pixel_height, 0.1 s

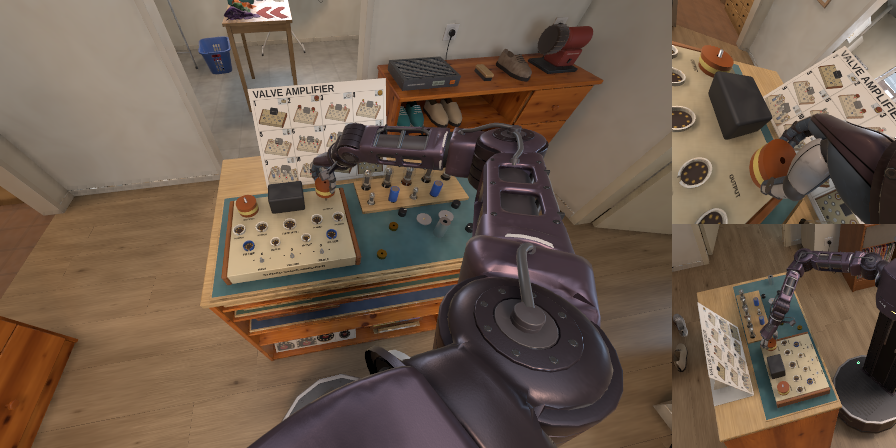R -31 485 511, 1 100 2, -64 -1 77, 48, tips 14 9 105, 20 69 105, 5 70 105, -9 36 47, -18 36 43. Base. Head -35 53. Camera 614, 0 80 61, 100 0 0

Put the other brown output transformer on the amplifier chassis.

R324189103500500500485t504543485i498478495m500477493r500499500l500500500 B500500500
